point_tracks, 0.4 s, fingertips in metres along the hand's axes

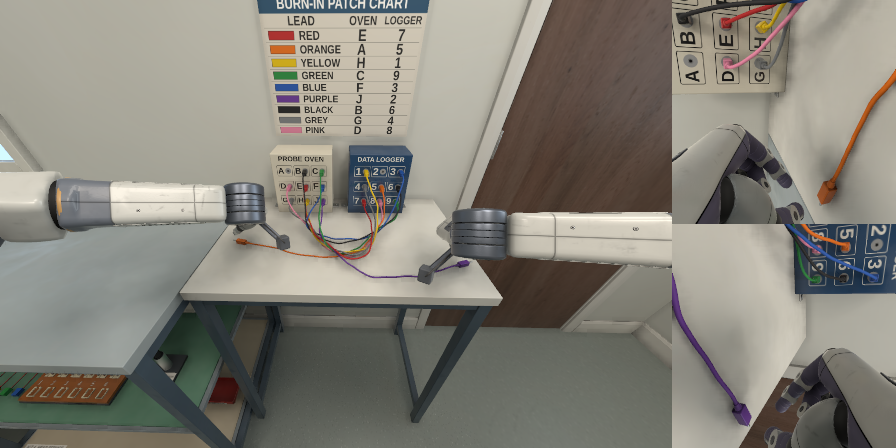R 304 60 526, 69 47 55, -27 -54 80, 7, tips 15 31 124, 16 62 126, 7 44 74, -10 40 66, -21 39 59. L -254 10 600, -67 47 57, -29 55 -79, 7, tips 15 -31 124, 15 -63 126, 7 -44 74, -10 -41 66, -22 -40 59. Base. Head 0 34. Camera 399, 0 -83 -56
0: (443.3, 224.8, 0.459)
1: (468.9, 252.3, 0.515)
2: (460.5, 245.1, 0.536)
3 thumb: (0.015, 0.031, 0.124)
4 index: (0.016, 0.062, 0.126)
5 middle: (0.007, 0.044, 0.074)
6 ring: (-0.010, 0.040, 0.066)
7 little: (-0.021, 0.039, 0.059)
10: (262.0, 203.6, 0.531)
11: (237.0, 229.6, 0.589)
12: (243.3, 223.9, 0.610)
13 thumb: (0.015, -0.031, 0.124)
14 index: (0.015, -0.063, 0.126)
15 middle: (0.007, -0.044, 0.074)
16 ring: (-0.010, -0.041, 0.066)
17 little: (-0.022, -0.040, 0.059)
base: (0.000, 0.000, 0.000)
head: (0.001, 0.599)

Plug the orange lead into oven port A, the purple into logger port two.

0: (443.0, 226.5, 0.463)
1: (468.3, 253.8, 0.519)
2: (459.9, 246.6, 0.540)
4 index: (0.016, 0.063, 0.126)
5 middle: (0.007, 0.043, 0.073)
10: (262.6, 205.3, 0.534)
11: (237.3, 231.3, 0.591)
12: (243.7, 225.5, 0.613)
17 little: (-0.021, -0.040, 0.059)
head: (-0.001, 0.600)
